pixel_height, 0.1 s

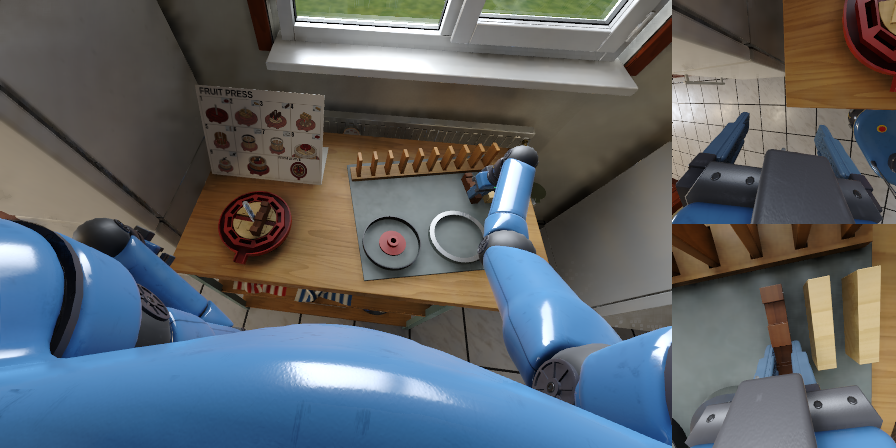R 486 746 523, -2 98 21, 99 0 10, 23. L -476 617 253, -30 92 27, 87 38 -32, 94. Base. Camera 785, 0 88 47, 100 0 0

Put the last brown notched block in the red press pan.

R477192057500500500477 L148251168 B500500500
